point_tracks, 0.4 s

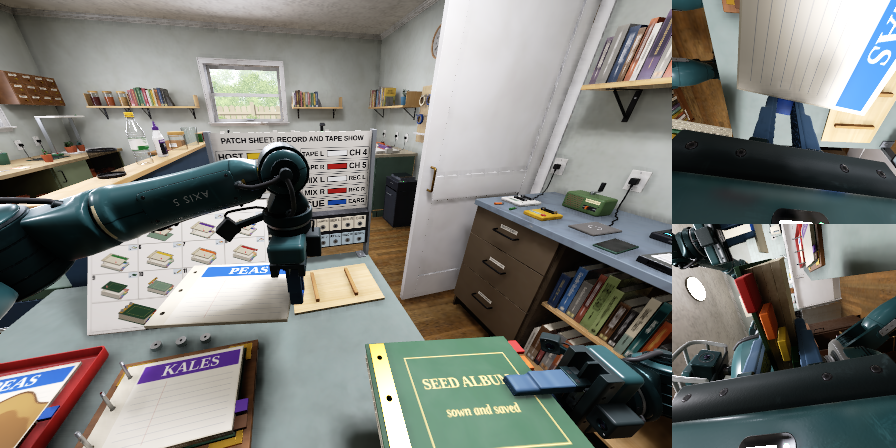R 228 218 299, -100 3 -4, 1 91 42, 27. L -66 114 397, 2 90 43, -5 -43 90, 18. Base. Camera 473, 0 -90 -43
0: (601.4, 387.4, 0.304)
1: (518.4, 381.7, 0.289)
2: (506.9, 403.5, 0.309)
10: (288.8, 227.1, 0.345)
11: (297.4, 282.6, 0.414)
12: (295.2, 298.1, 0.380)
base: (0.000, 0.000, 0.000)

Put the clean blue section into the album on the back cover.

0: (601.7, 388.4, 0.303)
1: (518.2, 384.2, 0.290)
2: (508.8, 400.7, 0.305)
10: (288.9, 226.9, 0.344)
11: (297.0, 284.4, 0.409)
12: (295.3, 295.9, 0.383)
base: (-0.004, 0.012, 0.049)
